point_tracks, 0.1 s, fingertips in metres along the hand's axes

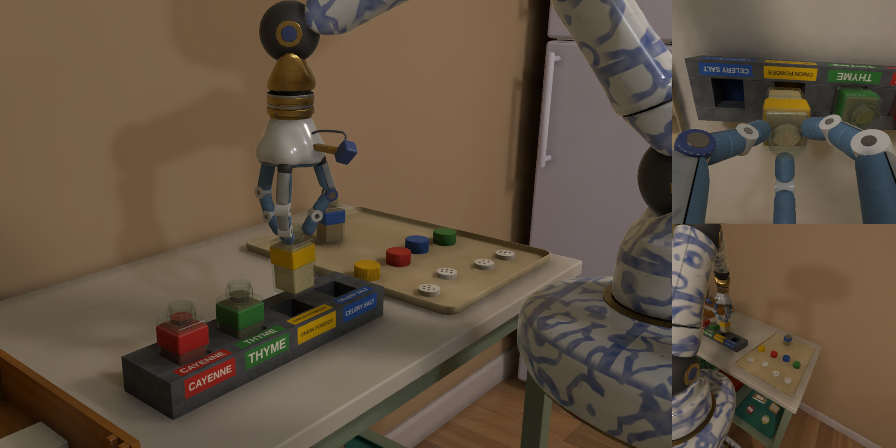R -58 5 960, -1 95 31, -93 11 -35, 30, tips 0 -22 145, 22 12 146, -18 11 146. Base. Camera 444, 0 -96 -29
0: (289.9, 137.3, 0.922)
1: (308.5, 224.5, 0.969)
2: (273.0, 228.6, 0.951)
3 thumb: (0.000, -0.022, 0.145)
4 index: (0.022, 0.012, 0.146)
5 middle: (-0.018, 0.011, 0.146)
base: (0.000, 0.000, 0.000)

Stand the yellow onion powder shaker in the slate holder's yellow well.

0: (286.9, 148.3, 0.923)
1: (299.8, 235.8, 0.966)
2: (275.3, 238.8, 0.953)
3 thumb: (0.001, -0.018, 0.144)
4 index: (0.009, 0.007, 0.141)
5 middle: (-0.007, 0.009, 0.142)
